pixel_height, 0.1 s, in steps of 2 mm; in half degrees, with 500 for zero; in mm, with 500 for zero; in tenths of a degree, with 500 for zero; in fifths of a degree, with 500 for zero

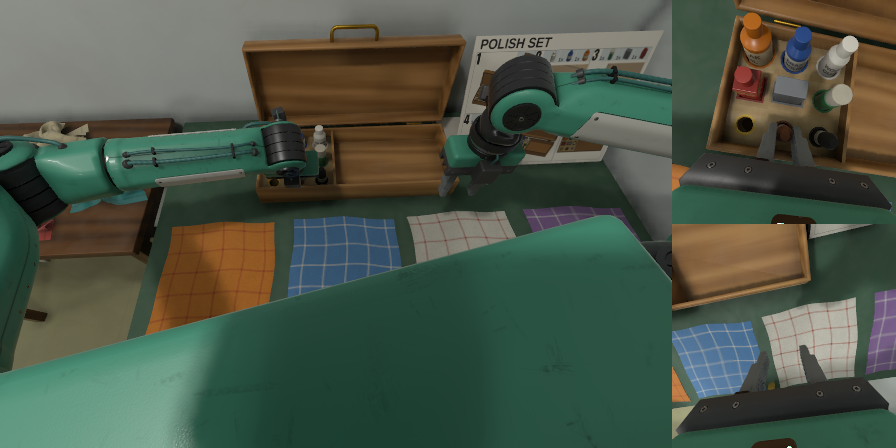R 233 455 316, 0 100 1, 100 0 4, 45. L -96 565 432, -3 91 42, 100 0 6, 21. Base. Head -15 62. Camera 1408, 0 88 47, 100 0 0

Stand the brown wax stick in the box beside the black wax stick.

R457188476 L296175422500500500515
